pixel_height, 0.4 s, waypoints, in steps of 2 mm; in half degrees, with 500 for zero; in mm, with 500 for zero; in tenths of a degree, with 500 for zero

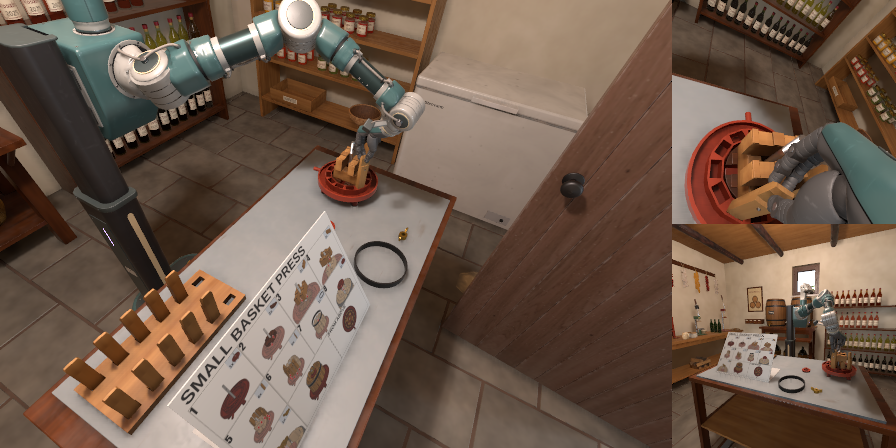R 135 560 824, -2 100 0, -54 -1 84, 6, tips 14 36 124, 24 57 125, 6 57 125, -10 43 56, -22 41 51. Base. Camera 1549, 6 72 69, 100 -8 0

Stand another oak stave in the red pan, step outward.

R363157492501500500494t501509497i499494498m500496498r500500500l500500500 B500500500
